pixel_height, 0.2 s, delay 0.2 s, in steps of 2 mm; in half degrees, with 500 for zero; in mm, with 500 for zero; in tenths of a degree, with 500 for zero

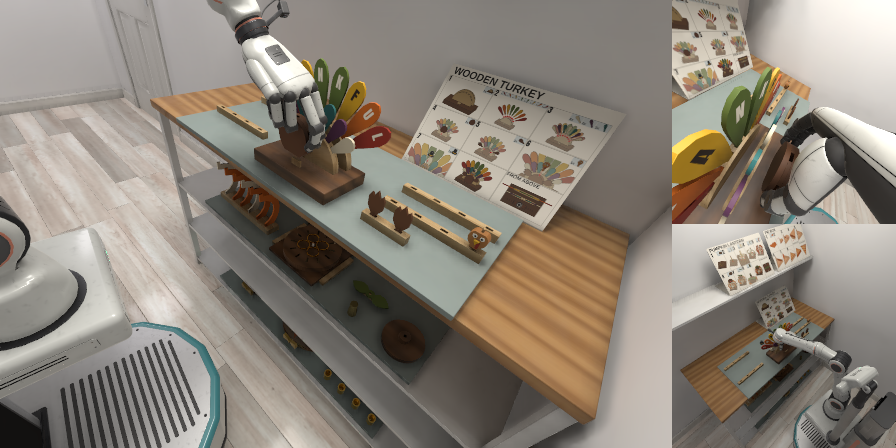R -53 302 665, 11 99 13, 74 1 -67, 90, tips 24 10 177, 30 122 178, 6 121 178, -14 57 94, -31 56 85. Base. Camera 1297, 8 65 76, 99 -12 0

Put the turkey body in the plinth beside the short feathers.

R297134494499500499486t499520499i500493500m500491499r500500500l500500500 B500500500
